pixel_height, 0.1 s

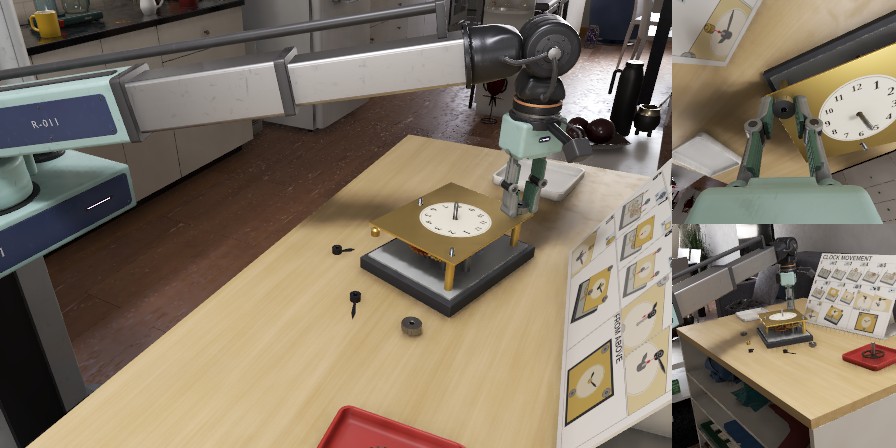R 267 390 739, 0 100 1, -93 0 -36, 24. Base. Camera 489, -1 50 87, 100 1 0

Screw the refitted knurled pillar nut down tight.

R520202098499582500476 B500500500
